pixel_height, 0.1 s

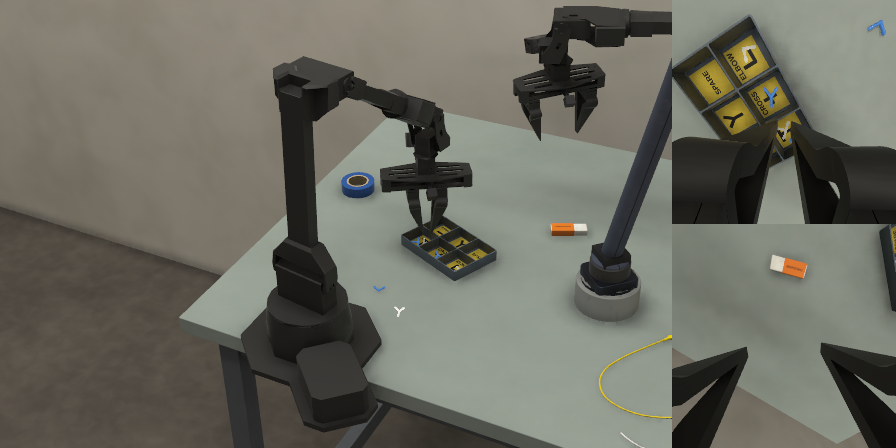R 330 964 1693, 3 100 7, -97 5 -22, 66. L 95 1070 1572, 0 100 -7, -100 -1 -5, 12. Camera 1120, -3 56 83, 100 5 0

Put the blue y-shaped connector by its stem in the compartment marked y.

R556128156 L432229047512494501500
